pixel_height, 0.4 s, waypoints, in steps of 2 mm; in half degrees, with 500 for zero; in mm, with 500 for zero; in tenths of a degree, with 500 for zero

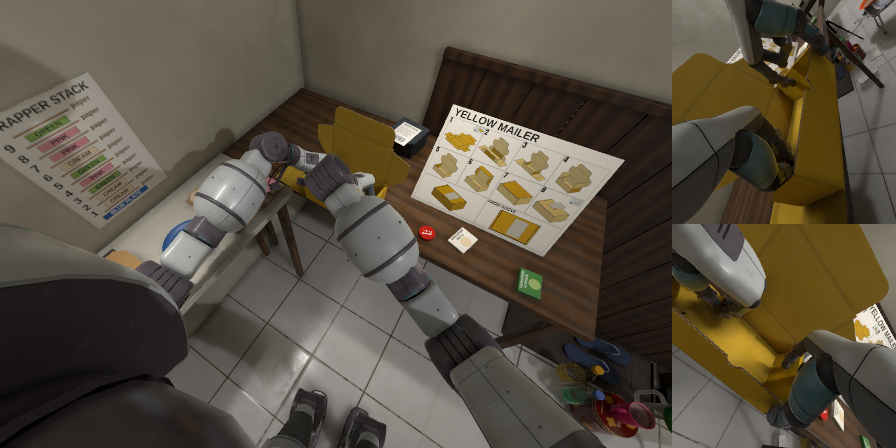R 84 659 480, 24 96 -15, 55 -1 83, 43, tips 24 17 154, 32 110 155, 8 50 80. L -31 693 641, 18 90 41, -98 18 4, 0, tips 21 -50 151, 34 -64 154, 6 -70 154. Base. Camera 1520, 0 84 54, 100 0 0

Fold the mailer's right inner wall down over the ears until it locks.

R363210429499502500498t499501500i498499500m500499501 L326177412500500500500t504471487i495518491m500510496 B500500500
